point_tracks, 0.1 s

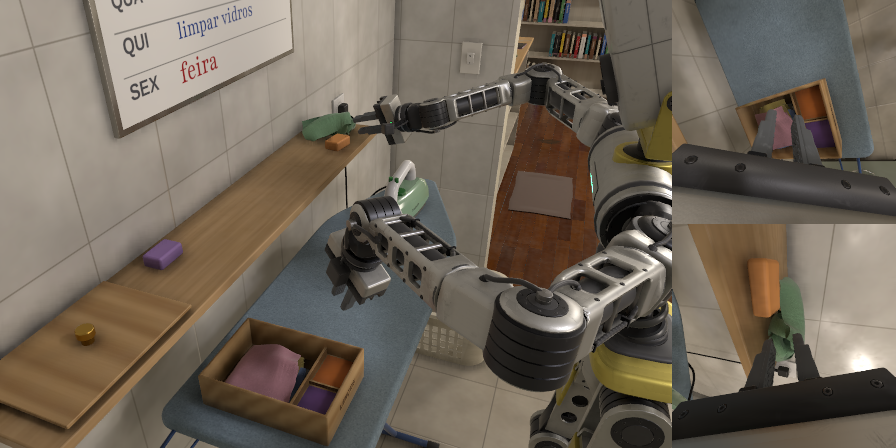R 64 -253 1411, -78 1 63, -40 -78 -49, 23. L 12 122 935, -21 61 76, 49 74 -46, 20. Base. Camera 1653, -2 -87 -50
0: (400.1, 117.8, 1.336)
1: (363.2, 131.0, 1.422)
2: (356.8, 116.3, 1.401)
10: (359.6, 254.7, 0.843)
11: (348.2, 304.7, 0.926)
12: (336.3, 285.6, 0.944)
base: (0.000, 0.000, 0.000)

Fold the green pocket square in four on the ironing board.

0: (399.2, 117.3, 1.336)
1: (362.4, 130.5, 1.422)
2: (356.0, 115.8, 1.401)
10: (359.7, 254.8, 0.843)
11: (348.2, 304.8, 0.925)
12: (336.3, 285.7, 0.944)
